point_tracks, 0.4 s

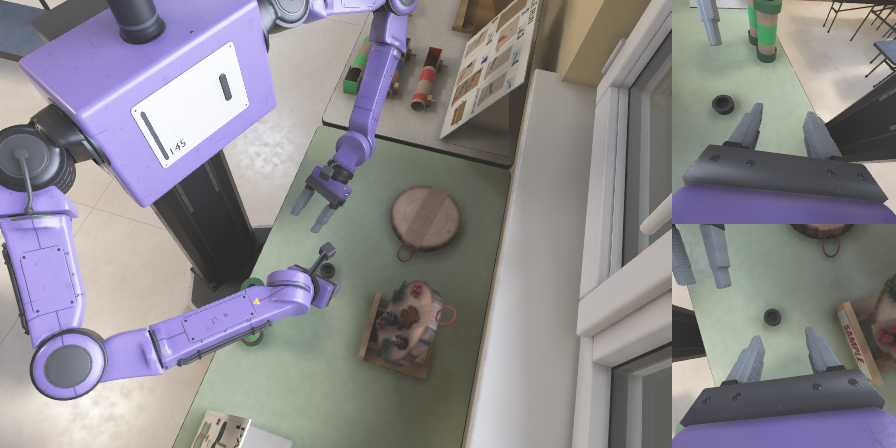R -29 124 1008, 26 1 96, 88 40 -24, 58. L -71 -11 1113, -56 80 22, -72 -60 35, 58. Base. Camera 1041, -2 -49 -87
0: (303.6, 286.7, 0.893)
1: (306.1, 272.3, 1.018)
2: (337.6, 288.0, 0.999)
10: (333.5, 177.2, 1.086)
11: (294.3, 208.6, 1.126)
12: (316.9, 228.1, 1.099)
base: (0.000, 0.000, 0.000)

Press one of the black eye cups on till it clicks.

0: (315.8, 286.9, 0.934)
1: (307.5, 266.5, 1.054)
2: (341.6, 271.1, 1.047)
10: (333.6, 177.2, 1.086)
11: (294.4, 208.6, 1.126)
12: (316.9, 228.1, 1.099)
